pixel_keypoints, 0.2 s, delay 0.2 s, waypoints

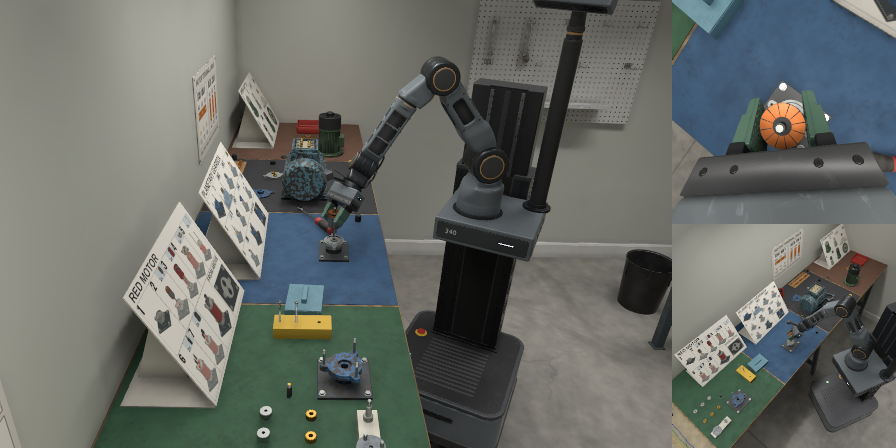R -9 -16 1636, -50 86 -12, -73 -33 60, 39. Base. Camera 840, 4 -89 -45

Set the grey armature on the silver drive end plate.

R516443502502497504490490500 B500500500
